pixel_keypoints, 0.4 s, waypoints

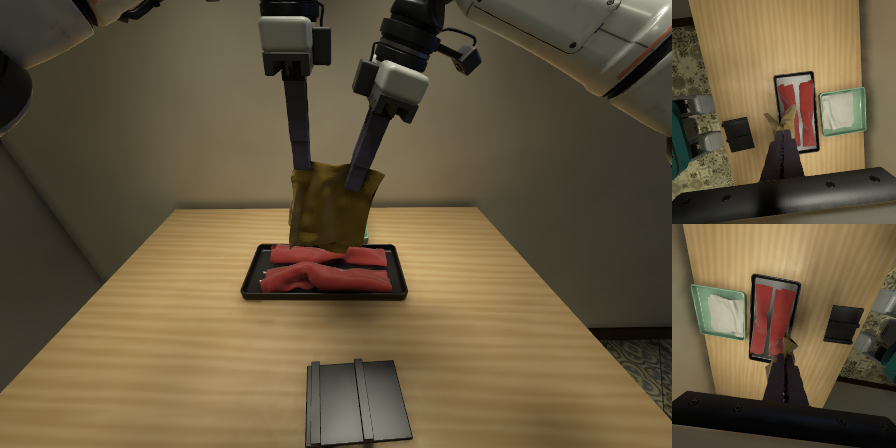R 27 -68 409, -29 76 58, 2 61 -79, 3. L -51 -97 387, 0 79 61, -2 -61 79, 2. Base. Head 0 34. Camera 453, 0 -82 -57

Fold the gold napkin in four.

R546318500516428505517441496 L458262500466398496465405505 B500500500 E500501
